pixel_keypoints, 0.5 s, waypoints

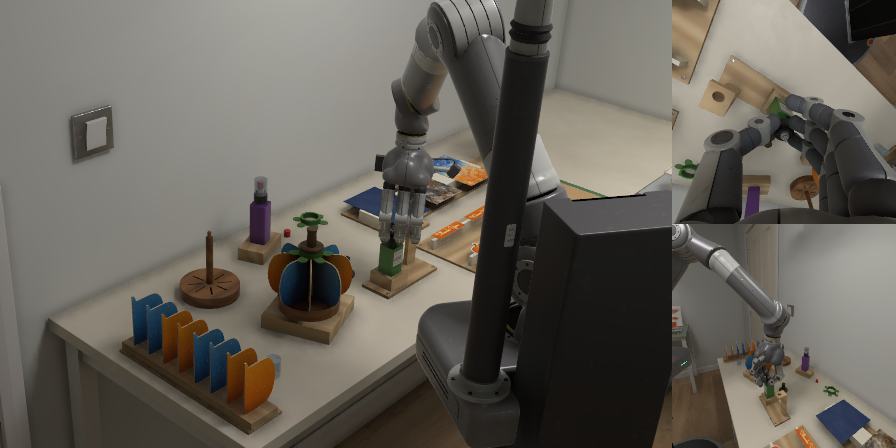R 131 15 1976, -8 94 34, -15 32 -94, 10, tips 0 -18 175, 30 10 175, 0 16 177, -30 17 178. Base. Camera 1050, 5 -88 -46

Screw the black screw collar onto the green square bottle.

R572428497565511495561514501t500508497i500500500m500493497r500491497 B500500500
